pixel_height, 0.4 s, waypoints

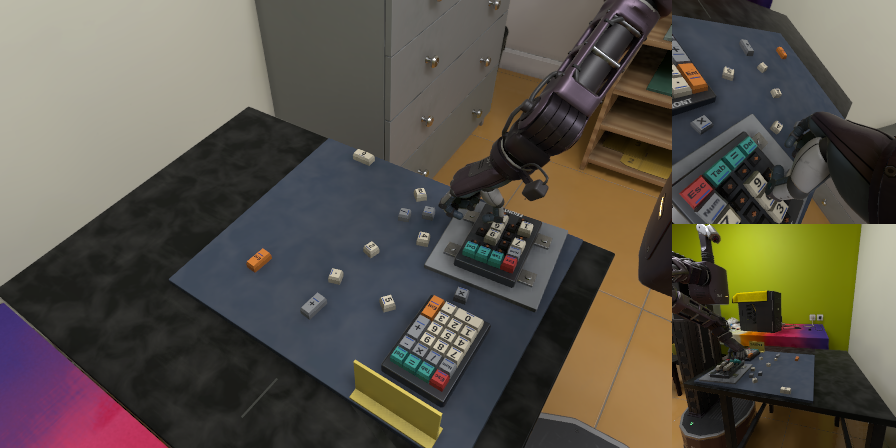R 176 593 556, 13 99 -4, -93 14 35, 17, tips 14 19 90, 14 60 92, 6 37 63, -8 34 56, -18 33 50. Base. Camera 665, -5 72 69, 100 6 0

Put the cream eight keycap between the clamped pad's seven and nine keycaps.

R427199053495460480499t500500500i500500500m499500500r500500500l500500500 B500500500
